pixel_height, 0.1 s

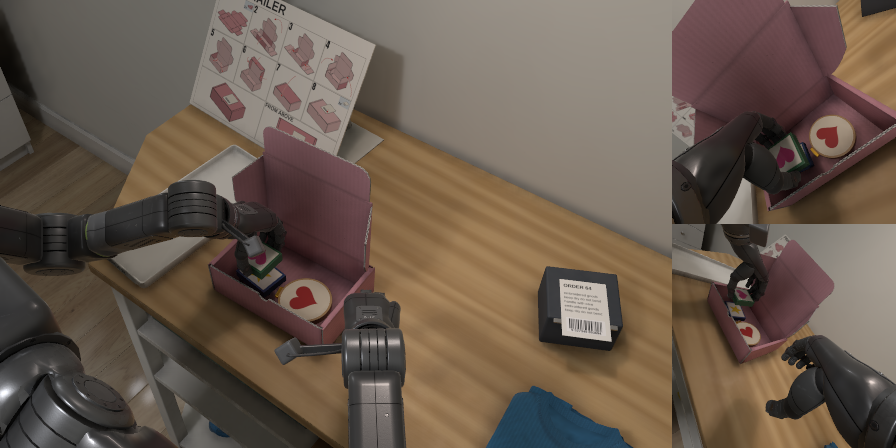R 24 896 587, 0 99 17, 2 -17 98, 67, tips 15 6 125, 21 88 125, 4 88 125, -13 89 122, -27 89 109. L -136 943 788, -1 100 0, -63 0 -77, 50, tips 16 -13 124, 21 -79 126, 4 -79 125, -13 -78 121, -28 -75 109. Base. Camera 1047, -1 74 68, 100 1 0

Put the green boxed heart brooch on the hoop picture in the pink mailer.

R357341151500500500501t500500500i500500500l499501500 L292263104500500499485t500485498i500509499m500503499r500503500l500500500 B500500500
